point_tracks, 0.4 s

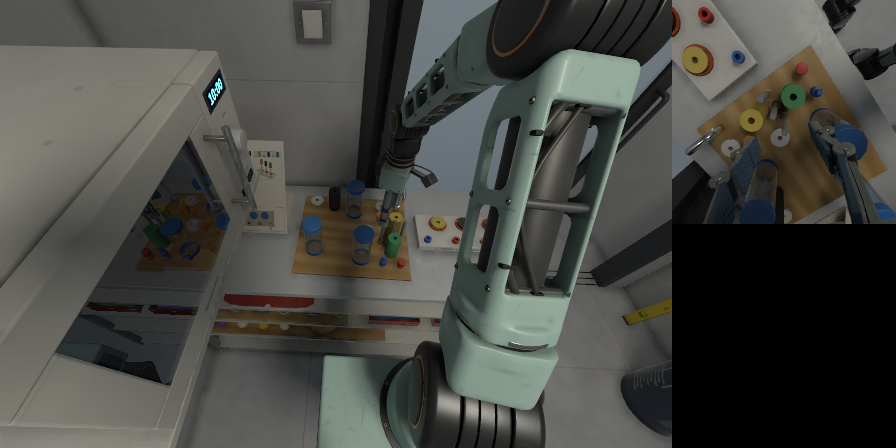R 147 -37 776, 0 61 79, -41 72 -56, 68. Base. Camera 760, 0 -61 -79
0: (394.4, 178.5, 0.681)
1: (391.8, 199.5, 0.801)
2: (382.1, 221.2, 0.751)
base: (0.000, 0.000, 0.000)

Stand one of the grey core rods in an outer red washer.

0: (393.8, 181.5, 0.689)
1: (391.0, 201.8, 0.808)
2: (381.6, 223.6, 0.759)
